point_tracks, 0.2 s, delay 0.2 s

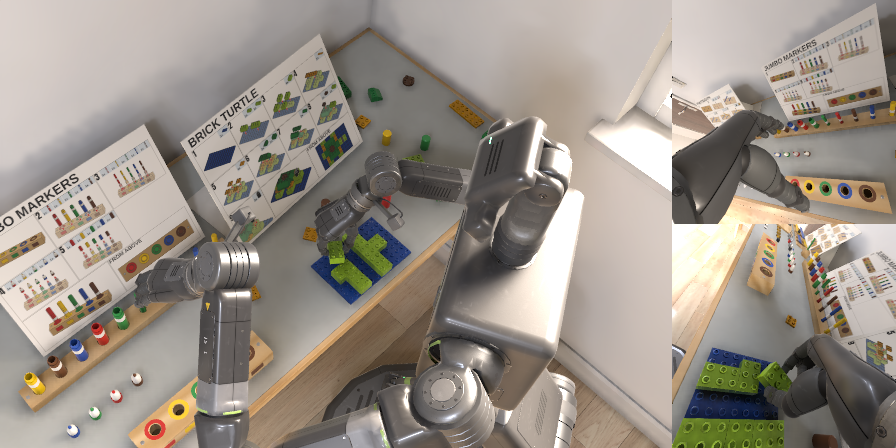R -3 54 1620, -4 56 83, -91 32 -27, 14, tips 25 26 124, 15 65 125, 6 45 63, -10 43 56, -22 42 51. L -253 121 1236, -4 53 85, 95 29 -14, 96, tips 15 12 123, 21 -106 124, 4 -106 125, -13 -107 122, -28 -104 102. Base. Camera 1455, 4 -53 -85
0: (336.1, 216.2, 1.521)
1: (340.6, 245.1, 1.624)
2: (326.4, 250.2, 1.615)
3: (0.025, 0.026, 0.124)
4: (0.015, 0.065, 0.125)
5: (0.006, 0.045, 0.063)
6: (-0.010, 0.043, 0.056)
7: (-0.022, 0.042, 0.051)
10: (171.6, 260.6, 1.135)
11: (214.8, 306.5, 1.228)
12: (150.6, 285.6, 1.244)
13: (0.015, 0.012, 0.123)
14: (0.021, -0.106, 0.124)
15: (0.004, -0.106, 0.125)
16: (-0.013, -0.107, 0.122)
17: (-0.028, -0.104, 0.102)
base: (0.000, 0.000, 0.000)

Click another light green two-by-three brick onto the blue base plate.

0: (338.2, 224.1, 1.540)
1: (337.9, 251.5, 1.644)
2: (329.8, 254.8, 1.638)
3: (0.021, 0.055, 0.114)
4: (0.019, 0.039, 0.115)
10: (171.8, 260.7, 1.134)
11: (215.0, 306.6, 1.228)
12: (150.8, 285.6, 1.244)
